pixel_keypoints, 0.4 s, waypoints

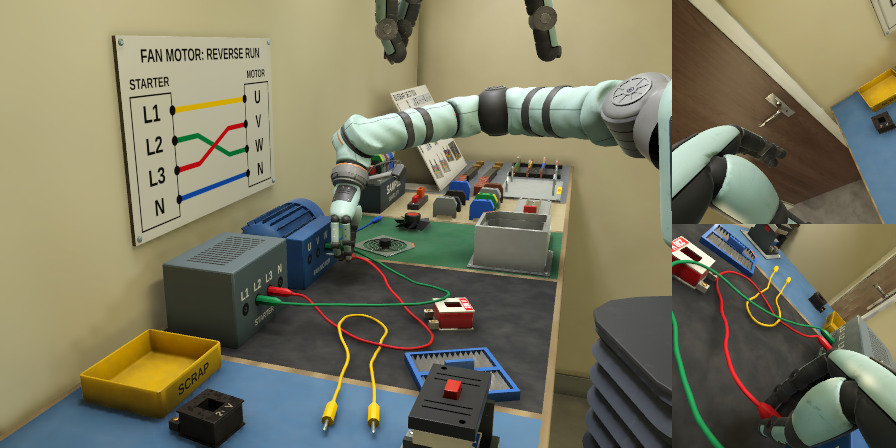R 18 49 1065, 2 96 27, -37 25 -89, 7, tips 13 28 105, 20 47 106, 6 48 106. L 82 -109 378, 1 96 27, 100 -1 2, 80, tips 13 6 105, 18 -86 105, 3 -86 105. Base. Camera 391, -1 -96 -27

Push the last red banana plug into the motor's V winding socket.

R498436506501537503496542509t501516494i498491497m499493496 L646063500t500500500i500500500m500500500
